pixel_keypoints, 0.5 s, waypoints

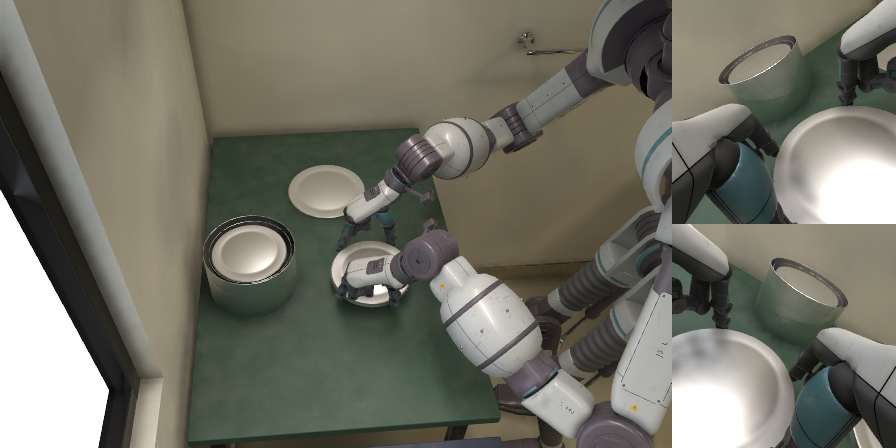R 70 47 1463, 0 76 65, -99 9 -10, 72, tips 19 -5 153, 20 119 156, 9 55 79. L 69 162 1354, 0 60 80, 99 11 -9, 70, tips 18 3 154, 20 -120 155, 9 -55 79. Base. Camera 1141, 0 -69 -72

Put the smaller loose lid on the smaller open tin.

R510425446526485450493492448t504508501i502494502m500501499 L517517444533568450498565447t505491501i501503501m500500500 B500500500
